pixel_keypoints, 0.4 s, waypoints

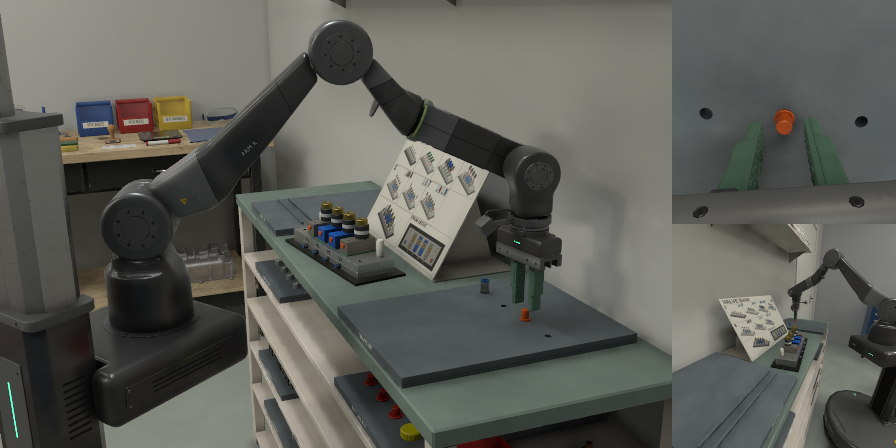R 325 129 1288, 2 96 28, -45 -24 86, 31. Base. Camera 548, -3 -96 -28

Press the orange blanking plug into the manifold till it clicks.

R690528505696634505678620505 B500500500
